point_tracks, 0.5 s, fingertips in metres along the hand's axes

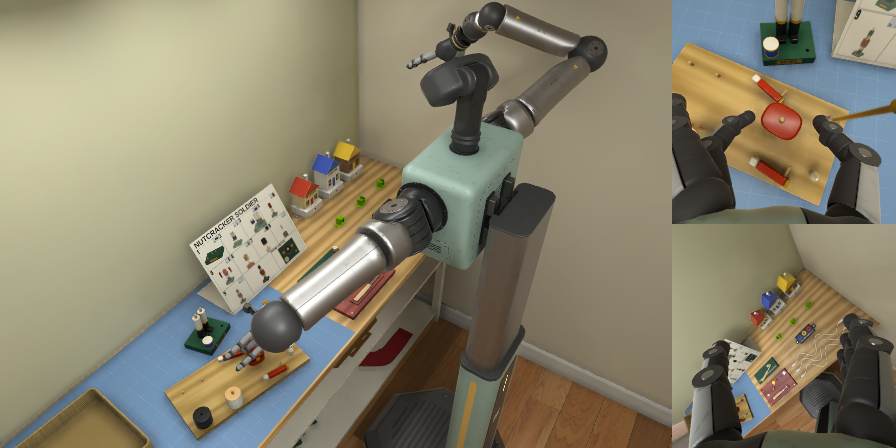R 311 -503 1744, -40 30 86, 91 10 39, 126, tips 0 -75 145, 23 74 147, 0 74 147, -23 74 147. L -244 334 1566, -52 41 75, 49 -57 66, 68, tips 0 44 145, 23 -102 129, 0 -42 147, -23 -102 129. Base. Camera 1366, -4 -77 -64
0: (451.8, 47.7, 1.641)
1: (410.9, 64.3, 1.716)
2: (448.6, 73.9, 1.773)
3 thumb: (0.000, -0.075, 0.145)
4 index: (0.023, 0.074, 0.147)
5 middle: (0.000, 0.074, 0.147)
6 ring: (-0.023, 0.074, 0.147)
10: (269.7, 325.8, 1.476)
11: (260.7, 326.1, 1.595)
12: (243.0, 347.3, 1.537)
13 thumb: (0.000, 0.044, 0.145)
14 index: (0.023, -0.102, 0.129)
15 middle: (0.000, -0.042, 0.147)
16 ring: (-0.023, -0.102, 0.129)
base: (0.000, 0.000, 0.000)

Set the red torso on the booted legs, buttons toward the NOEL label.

0: (451.7, 47.7, 1.641)
1: (410.8, 64.3, 1.716)
2: (448.5, 73.9, 1.773)
10: (270.3, 332.7, 1.496)
11: (261.4, 333.1, 1.614)
12: (244.0, 354.4, 1.555)
14 index: (0.023, -0.102, 0.130)
16 ring: (-0.023, -0.102, 0.130)
